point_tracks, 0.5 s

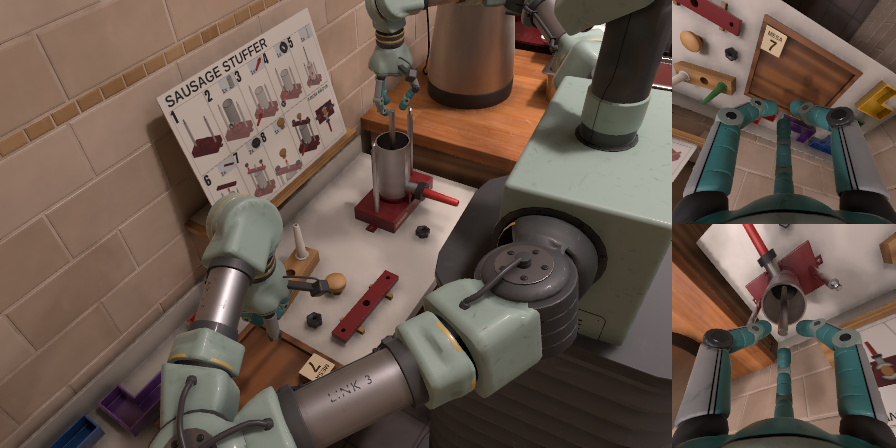R 127 -275 1197, 9 70 70, -99 -1 14, 34, tips 0 -25 147, 22 12 147, -22 13 146. L -108 155 832, 3 64 77, 36 71 -61, 17, tips 0 17 146, 14 -9 146, -14 -8 146. Base. Camera 921, -10 -73 -68
0: (389.3, 54.8, 1.113)
1: (402.1, 103.1, 1.193)
2: (378.5, 103.7, 1.201)
3: (0.000, -0.025, 0.147)
4: (0.022, 0.012, 0.147)
5: (-0.022, 0.013, 0.146)
10: (256.9, 277.8, 0.739)
11: (271.0, 329.4, 0.820)
12: (264.6, 310.3, 0.843)
13: (0.000, 0.017, 0.146)
14: (0.014, -0.009, 0.146)
15: (-0.014, -0.008, 0.146)
base: (0.000, 0.000, 0.000)

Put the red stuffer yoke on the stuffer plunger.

0: (388.9, 54.0, 1.113)
1: (401.7, 102.3, 1.194)
2: (378.3, 102.9, 1.201)
4: (0.022, 0.012, 0.146)
5: (-0.021, 0.012, 0.146)
10: (257.1, 277.8, 0.739)
11: (271.1, 329.3, 0.820)
12: (264.7, 310.3, 0.843)
13: (0.000, 0.016, 0.147)
14: (0.014, -0.008, 0.146)
15: (-0.014, -0.008, 0.147)
